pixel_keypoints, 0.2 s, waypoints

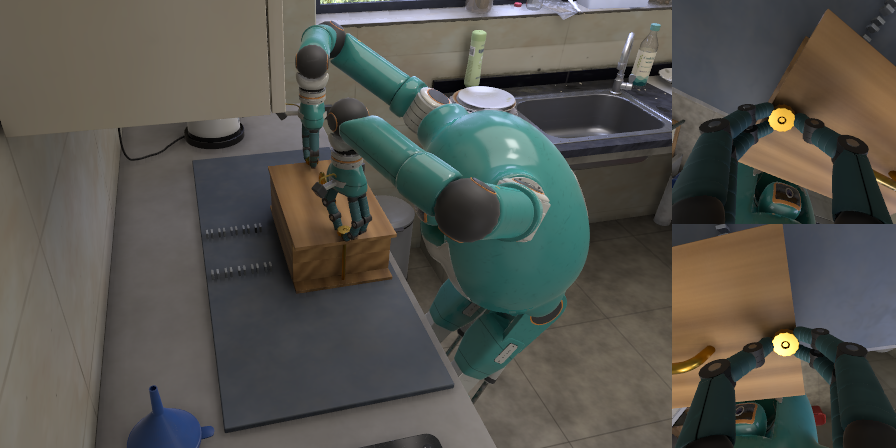R -56 -156 1420, -2 83 56, -14 -56 82, 20, tips 0 -19 145, 12 18 146, -12 18 146. L 17 7 1184, -2 83 56, -67 -43 60, 20, tips 0 18 145, 12 -19 146, -12 -18 146. Base. Camera 828, 2 -82 -57

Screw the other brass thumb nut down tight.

R474331500471404506478398494t500525488i500481493m500480492 L509425500508499499507509501t500479490i500518493m500518493 B500500500
